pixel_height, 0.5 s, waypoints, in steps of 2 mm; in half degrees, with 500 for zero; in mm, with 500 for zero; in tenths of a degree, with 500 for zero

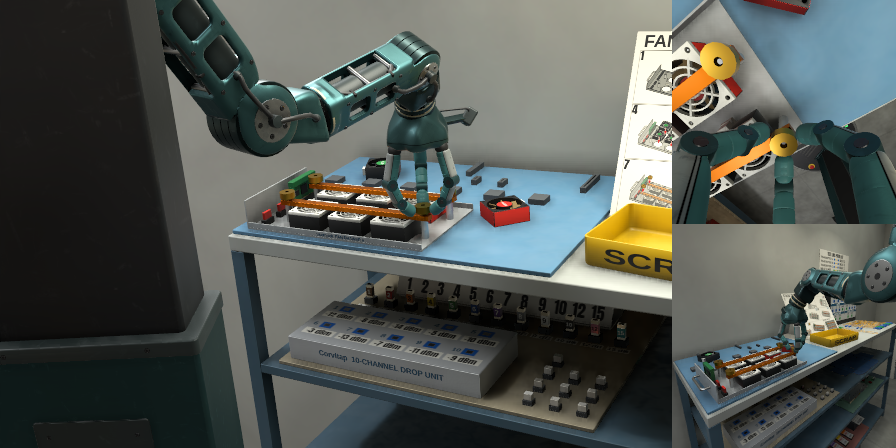R 80 494 1384, -1 100 -1, -10 -1 -100, 28, tips 0 -24 152, 19 11 152, -18 10 152. Base. Camera 1444, -4 35 94, 99 11 0

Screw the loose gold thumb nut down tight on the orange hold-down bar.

R422202475502372501504t500500500i502501500m497502500
